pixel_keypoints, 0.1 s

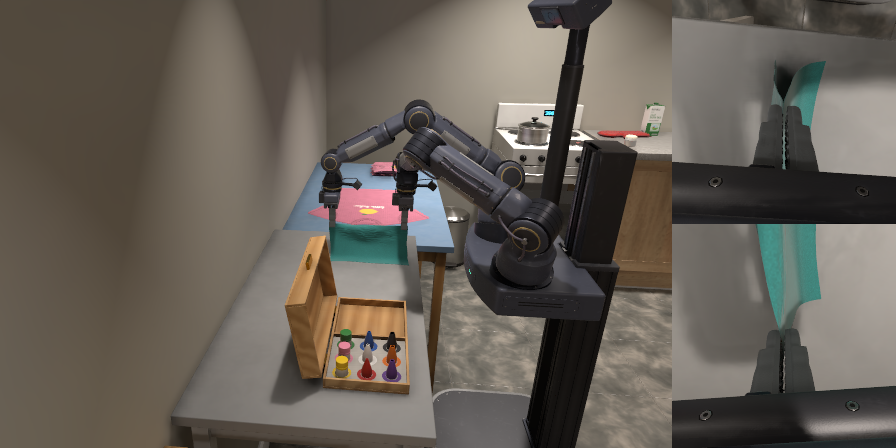R -13 -3 1731, 0 93 38, -9 38 -92, 2. L 233 6 1708, -1 93 38, -10 37 -92, 2. Base. Camera 783, 0 -92 -38

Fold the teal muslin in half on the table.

R496432510497479506496482512 L569436509567487506566482511 B500500500
